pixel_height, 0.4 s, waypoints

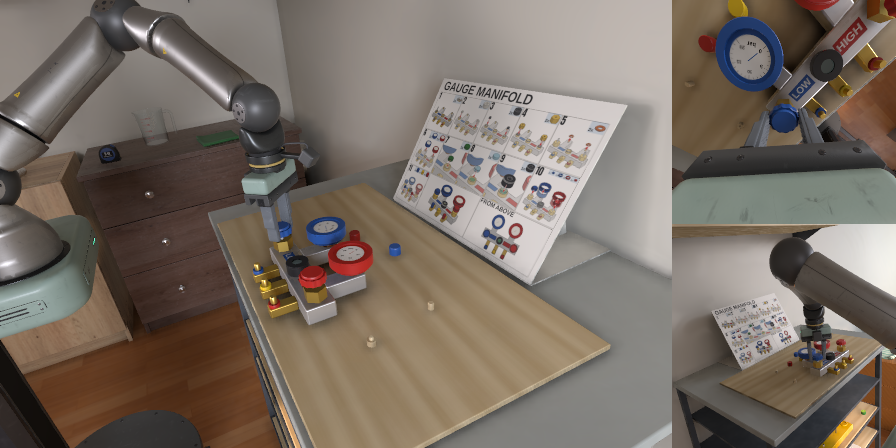R -143 355 682, 1 100 0, -36 0 -93, 40. Camera 439, -5 46 88, 99 11 0

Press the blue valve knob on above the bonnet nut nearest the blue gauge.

R279227083500500501516
